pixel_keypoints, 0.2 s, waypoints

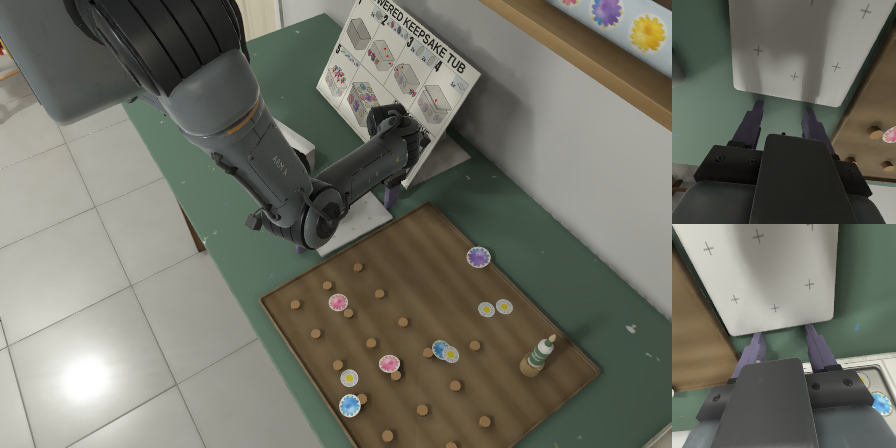R 103 -73 1177, 1 59 81, -54 -68 50, 58. L -88 26 1108, 1 59 81, 54 68 -50, 56. Base. Camera 923, -1 -59 -81

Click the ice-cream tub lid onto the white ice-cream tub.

R548396500 L454465499467536499450499500 B500500500
